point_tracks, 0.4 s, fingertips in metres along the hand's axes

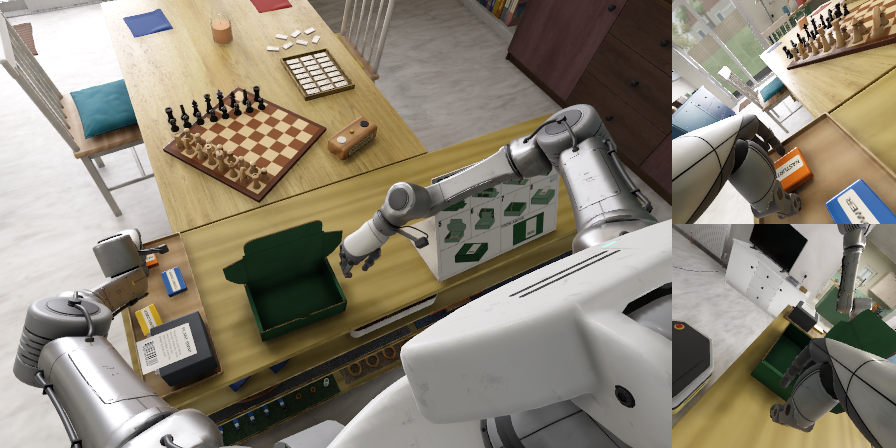R 53 114 1069, -6 57 82, -90 32 -29, 15, tips 15 29 134, 17 73 135, 7 47 80, -11 44 71. L -504 94 1133, -6 57 82, 44 75 -49, 40, tips 12 -12 134, 17 -90 136, 7 -47 81, -11 -44 71. Base. Camera 1779, 6 -57 -82
0: (361.9, 243.2, 0.971)
1: (362.8, 266.8, 1.074)
2: (350.2, 271.9, 1.064)
3 thumb: (0.015, 0.029, 0.134)
4 index: (0.017, 0.073, 0.135)
5 middle: (0.007, 0.047, 0.080)
6 ring: (-0.011, 0.044, 0.071)
10: (126.9, 233.6, 1.035)
11: (144.8, 268.0, 1.119)
12: (139.6, 250.0, 1.148)
13 thumb: (0.012, -0.012, 0.134)
14 index: (0.017, -0.090, 0.136)
15 middle: (0.007, -0.047, 0.081)
16 ring: (-0.011, -0.044, 0.071)
base: (0.000, 0.000, 0.000)

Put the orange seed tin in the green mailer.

0: (361.8, 243.3, 0.971)
1: (362.7, 266.9, 1.074)
2: (350.2, 271.9, 1.064)
5 middle: (0.007, 0.047, 0.079)
10: (126.3, 233.5, 1.035)
11: (144.0, 267.1, 1.119)
12: (139.3, 250.7, 1.146)
13 thumb: (0.013, -0.016, 0.134)
14 index: (0.017, -0.085, 0.136)
16 ring: (-0.011, -0.044, 0.072)
